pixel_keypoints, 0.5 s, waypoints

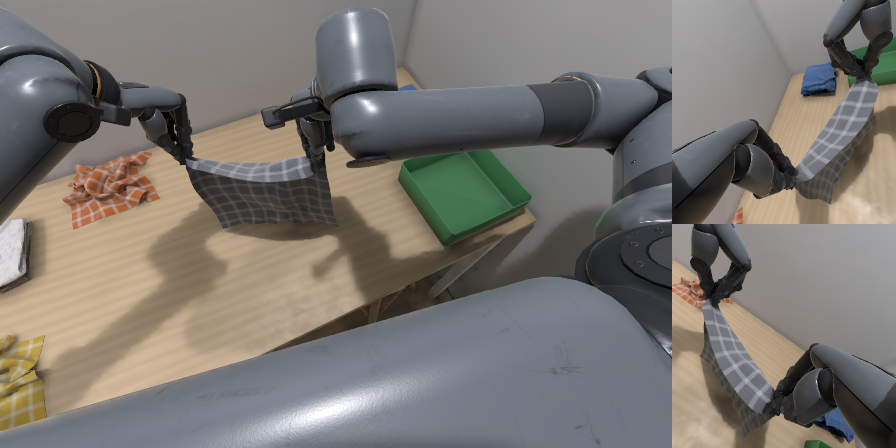R -36 -120 503, 0 56 83, -38 -77 52, 0, tips 17 39 123, 23 47 124, 6 51 124, -13 48 121. L -253 -123 504, 1 56 83, -35 77 -52, 0, tips 13 -39 124, 24 -49 124, 6 -52 125, -13 -48 121. Base. Camera 661, 0 -46 -89

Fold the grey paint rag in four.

R497246471504368469495356474t504525489i499488494m500492497r500500500 L321279413359401421364387426t507469486i498516493m500510495r500500500 B500500500
